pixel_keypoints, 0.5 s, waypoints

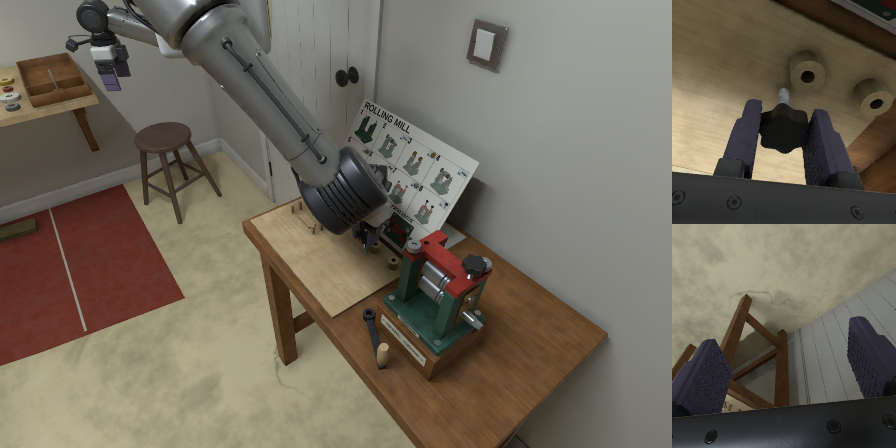R -645 -428 1180, 0 74 67, -11 -67 73, 94. L 76 29 1011, 0 74 67, 74 45 -50, 36. Base. Camera 767, 0 -74 -67

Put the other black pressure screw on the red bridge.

R267220500 L539421415540486433531483412 B500500500
